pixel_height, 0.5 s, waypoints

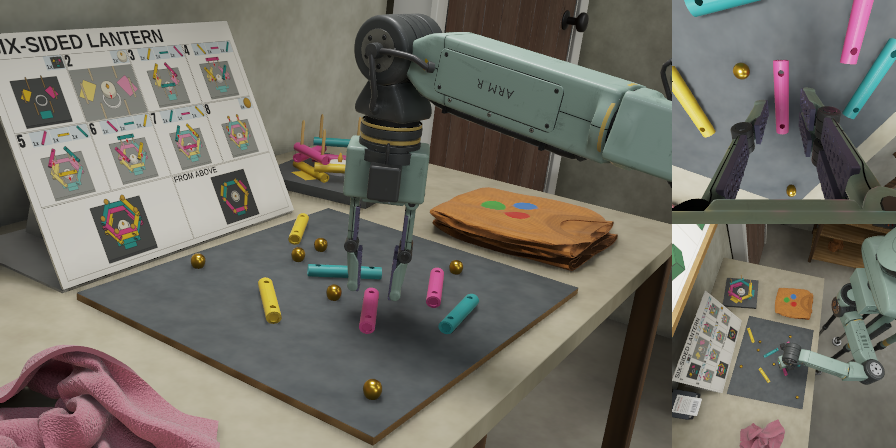R 73 356 857, 0 100 0, 99 0 -12, 32. Base. Camera 415, 3 33 94, 100 -8 0

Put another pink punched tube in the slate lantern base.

R370298030500498500491 B500500500
